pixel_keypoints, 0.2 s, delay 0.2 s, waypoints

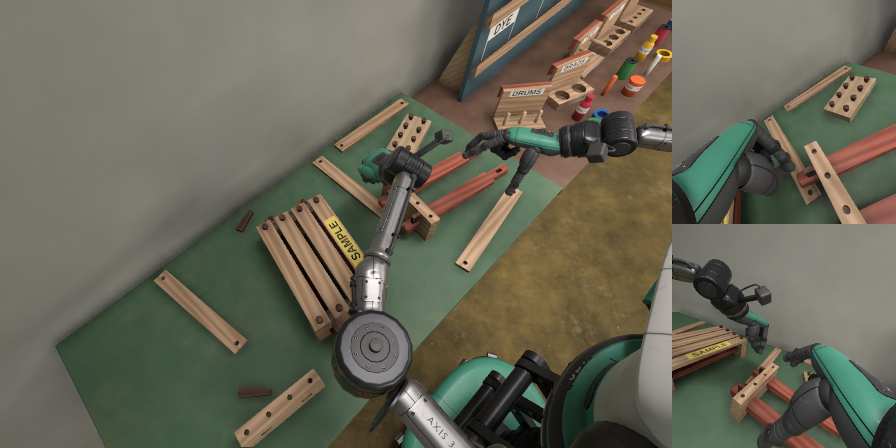R 324 -112 772, -48 58 65, -71 -69 10, 96, tips 15 -13 123, 24 105 124, 6 106 125, -10 40 66, -21 39 59. L 121 -103 862, 21 40 89, 57 69 -44, 0, tips 9 -47 120, 20 -45 123, 6 -44 68, -10 -42 60, -22 -41 55. Base. Camera 828, -6 -52 -85

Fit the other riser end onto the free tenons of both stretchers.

R696357495670449495629395496t500500501i499501500m500501500r500500500l500500500 L543392497551439497545431497t504504502i500496502m500500500r500500499l500500500 B501548500
